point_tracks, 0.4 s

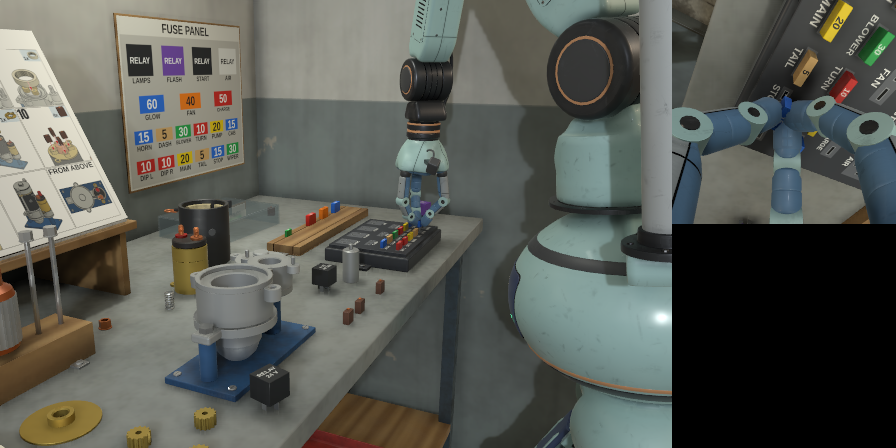R 154 -9 1113, -1 96 26, -90 -12 42, 0, tips 0 -10 145, 5 5 144, -4 5 144. Base. Camera 329, 0 -97 -26
0: (421.3, 153.7, 1.081)
1: (423.5, 218.8, 1.108)
2: (413.2, 217.5, 1.117)
3: (0.000, -0.010, 0.145)
4: (0.005, 0.005, 0.144)
5: (-0.004, 0.005, 0.144)
base: (0.000, 0.000, 0.000)

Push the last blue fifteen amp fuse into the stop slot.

0: (421.2, 157.5, 1.083)
1: (435.1, 223.8, 1.101)
2: (401.5, 219.5, 1.129)
3: (0.000, 0.022, 0.119)
4: (-0.029, -0.017, 0.105)
5: (0.031, -0.018, 0.103)
